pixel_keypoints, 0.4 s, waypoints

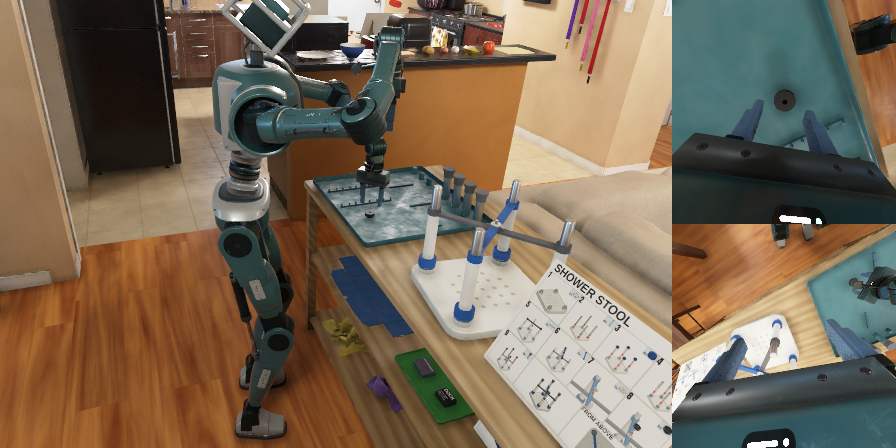R 133 -285 1433, -4 88 48, -10 -48 87, 110. L 128 -83 1914, -4 87 48, -91 -24 35, 56. Base. Camera 909, 4 -88 -48

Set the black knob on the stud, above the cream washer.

R551277500 L535437513523478512542485513 B500500500
